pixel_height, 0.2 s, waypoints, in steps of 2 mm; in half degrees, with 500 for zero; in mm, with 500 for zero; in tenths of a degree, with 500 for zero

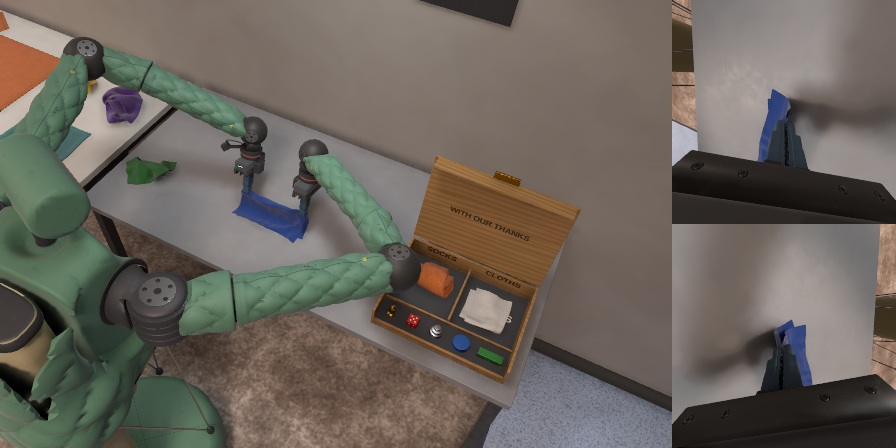R -51 1377 1165, -14 95 -27, -43 -31 -85, 2. L -237 1376 1256, -14 95 -27, 43 31 85, 2. Base. Camera 2258, 3 78 63, 100 -4 0

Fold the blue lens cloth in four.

R304209434493500503498 L249187436494500503498 B500500500
